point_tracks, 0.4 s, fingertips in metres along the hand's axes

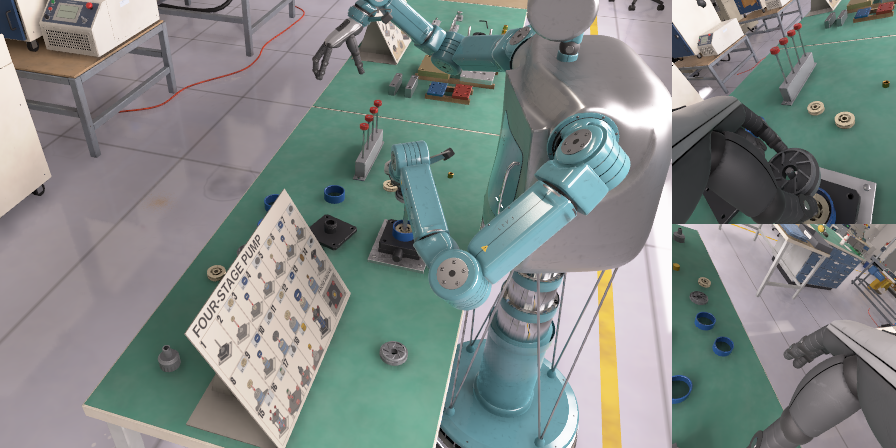R 12 -405 1613, 3 86 50, -95 18 -24, 96, tips 15 -12 123, 21 106 124, 4 106 125. L 169 -75 1424, 31 62 72, 49 54 -68, 35, tips 15 -12 124, 14 -78 125, 6 -45 63. Base. Camera 1783, 0 -79 -62
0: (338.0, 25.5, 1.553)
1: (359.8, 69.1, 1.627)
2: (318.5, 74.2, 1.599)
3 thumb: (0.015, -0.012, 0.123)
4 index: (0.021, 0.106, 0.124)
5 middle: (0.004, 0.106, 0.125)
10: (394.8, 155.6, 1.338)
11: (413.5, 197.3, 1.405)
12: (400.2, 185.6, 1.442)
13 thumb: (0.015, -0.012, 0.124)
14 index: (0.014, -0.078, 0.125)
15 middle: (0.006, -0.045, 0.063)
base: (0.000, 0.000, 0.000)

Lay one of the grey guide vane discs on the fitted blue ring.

10: (393.3, 178.8, 1.375)
11: (409.6, 216.7, 1.448)
12: (400.4, 208.1, 1.474)
13 thumb: (0.016, -0.029, 0.122)
14 index: (0.016, -0.063, 0.123)
